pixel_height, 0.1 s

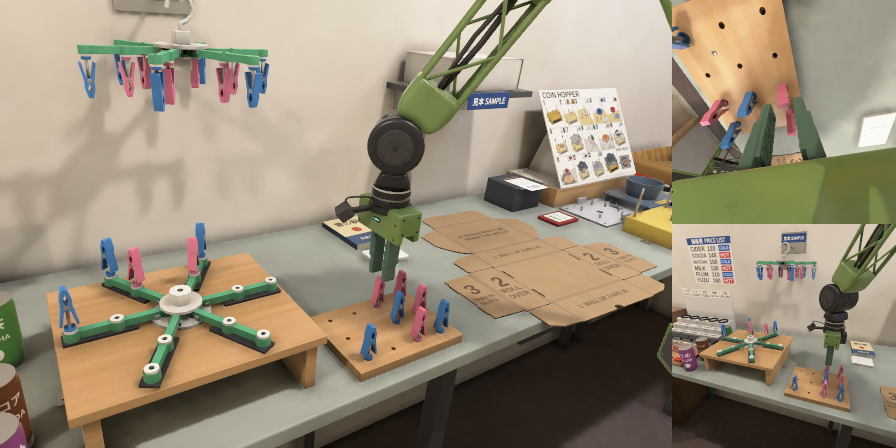R 108 419 754, 0 100 0, -54 0 84, 25. Base. Camera 497, 3 40 92, 100 -7 0

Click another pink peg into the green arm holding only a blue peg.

R378287054 B500500500
